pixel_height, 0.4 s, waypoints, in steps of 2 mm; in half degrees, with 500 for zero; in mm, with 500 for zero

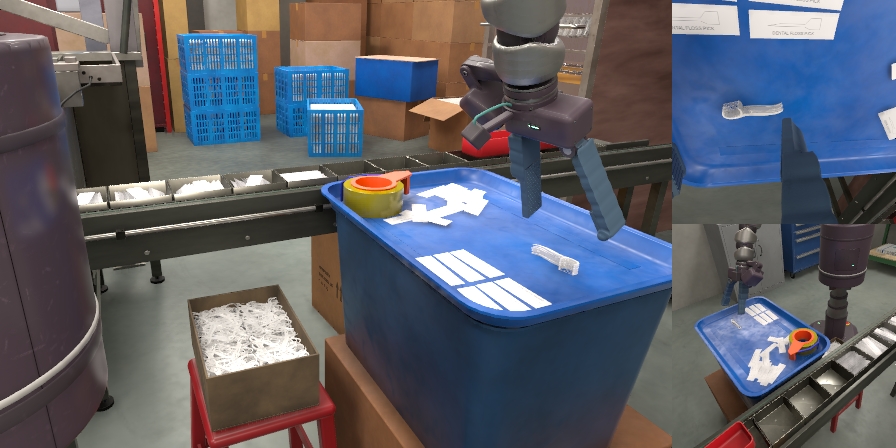R 297 258 726, 28 91 30, -61 -7 79, 104. Camera 1056, 0 37 93, 100 -1 0

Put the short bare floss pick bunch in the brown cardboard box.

R533240367499520500500
